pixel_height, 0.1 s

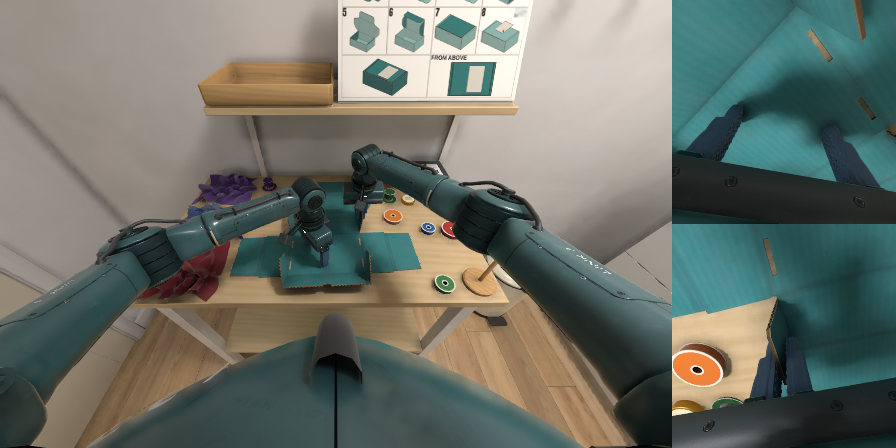R 76 487 516, 1 99 12, -100 1 -3, 7. L -59 513 389, 1 100 1, -60 0 80, 83. Base. Head 0 46. Camera 528, 0 72 70, 100 0 0

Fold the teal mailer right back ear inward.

R359214040500500500497 L314255002500502501501 B500500500
